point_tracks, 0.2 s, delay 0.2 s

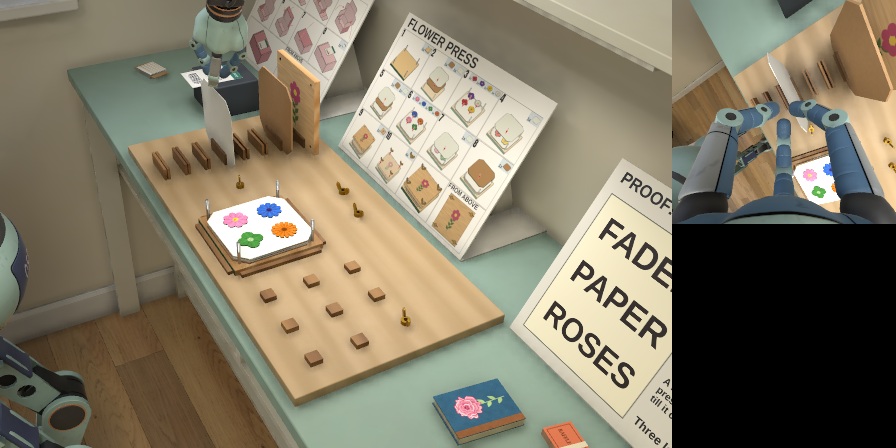R -217 -272 1418, -22 53 82, 82 56 -14, 14, tips 0 -15 146, 13 8 147, -13 7 147. Base. Camera 1632, 3 -81 -59
0: (221.1, 22.6, 1.320)
1: (206.9, 66.9, 1.420)
2: (221.9, 76.9, 1.415)
3: (0.000, -0.015, 0.146)
4: (0.013, 0.008, 0.147)
5: (-0.013, 0.007, 0.147)
base: (0.000, 0.000, 0.000)

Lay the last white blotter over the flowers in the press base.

0: (222.9, 30.7, 1.328)
1: (208.8, 74.2, 1.429)
2: (223.5, 84.1, 1.424)
4: (0.012, 0.007, 0.146)
